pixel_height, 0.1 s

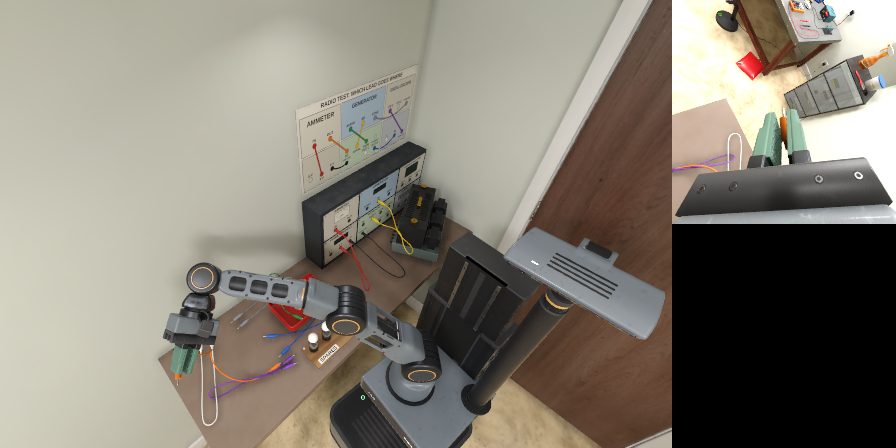R -323 702 305, -17 54 -83, -68 -67 -29, 11. Base. Camera 1039, 1 68 73, 100 -1 0

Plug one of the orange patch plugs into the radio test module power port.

R156357410474532496489 B500500500
